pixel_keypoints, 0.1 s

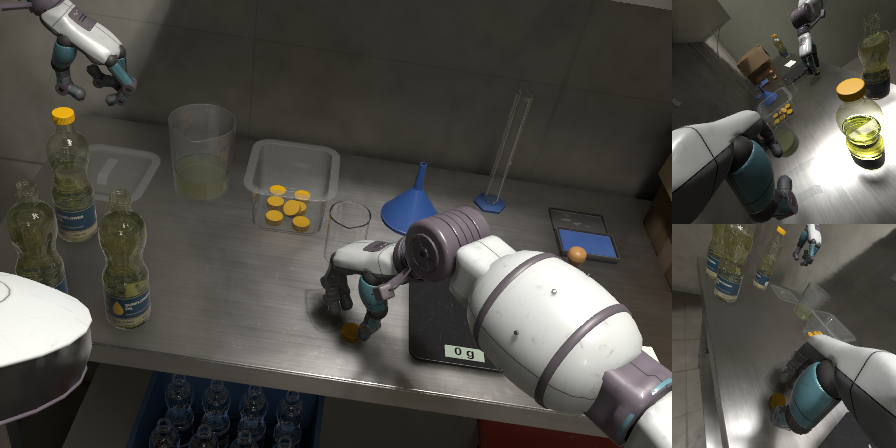R 24 138 1081, -13 78 62, -60 -56 57, 41, tips 22 28 154, 30 89 155, 6 89 154. L -410 -210 1228, -13 75 65, -99 -15 -1, 19, tips 24 -31 133, 25 -86 135, 9 -55 92. Camera 817, 13 -78 -62

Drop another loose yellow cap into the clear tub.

R524562510525669507500629510t500499500i500501500m500501500 L255221500249314500275319500t500500500i500500500m500500500
